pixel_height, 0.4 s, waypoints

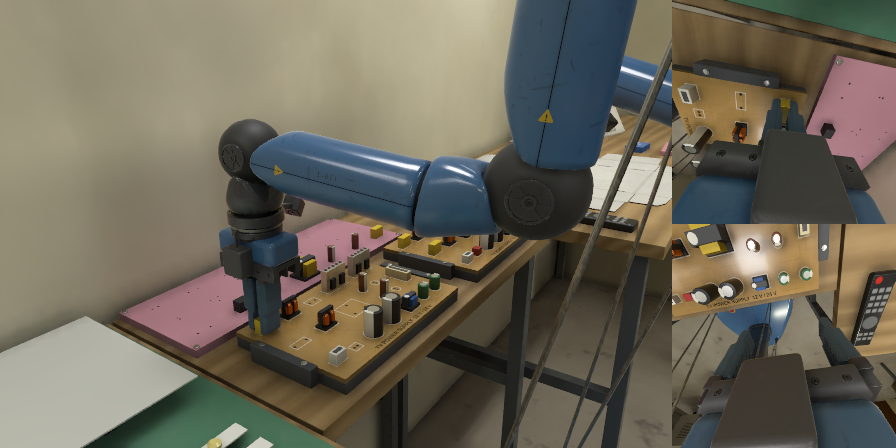R 368 288 950, 0 100 0, 61 0 79, 94. L -106 356 638, -1 100 0, -79 -1 61, 11. Camera 382, -1 34 94, 100 4 0

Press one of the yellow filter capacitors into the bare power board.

R544190093500500499500 L264323018500500499495
